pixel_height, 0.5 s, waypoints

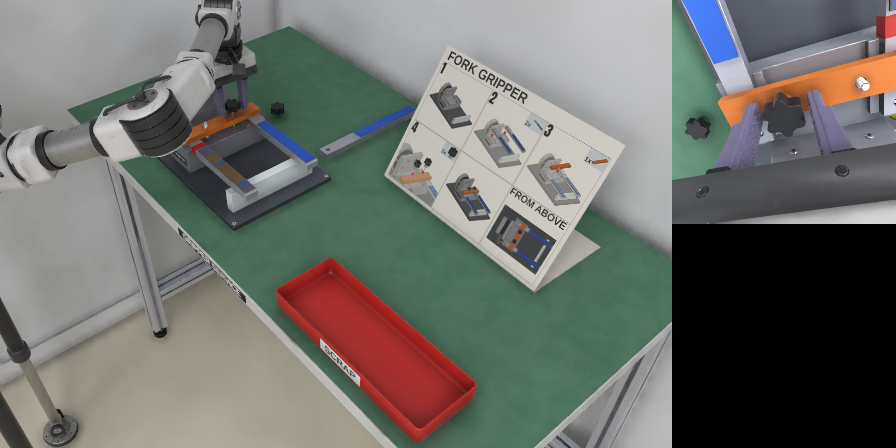R -221 852 1290, 0 100 0, -80 0 -60, 43. Base. Camera 949, 0 68 73, 100 0 0

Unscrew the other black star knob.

R231105098500496500457 B500500500
